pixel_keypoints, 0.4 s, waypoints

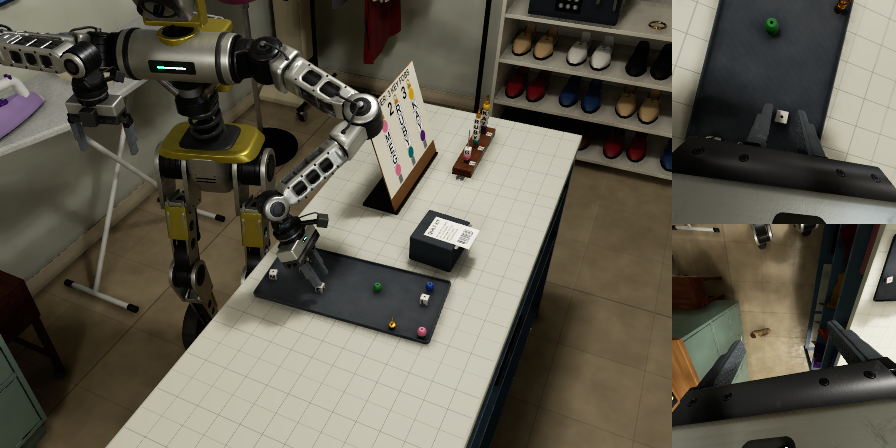R -507 -172 1450, 4 77 64, 98 9 -16, 110. L -39 120 1512, 47 77 43, -34 61 -71, 30. Base. Camera 1113, -4 -77 -64

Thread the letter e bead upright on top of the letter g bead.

R259312500 L458531514478600513487578513
